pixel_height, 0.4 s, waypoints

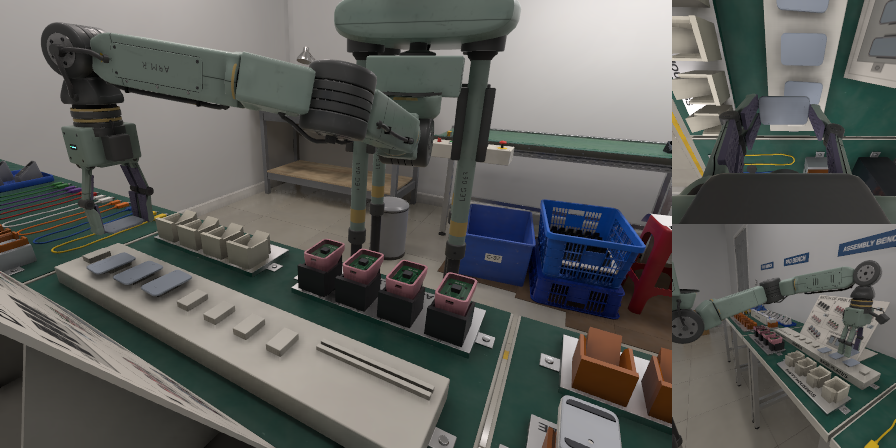R -354 229 561, -1 100 -1, -51 -1 -86, 63. Base. Camera 309, 0 39 92, 100 -1 0

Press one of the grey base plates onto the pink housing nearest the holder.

R219220081501500499492 B500500500
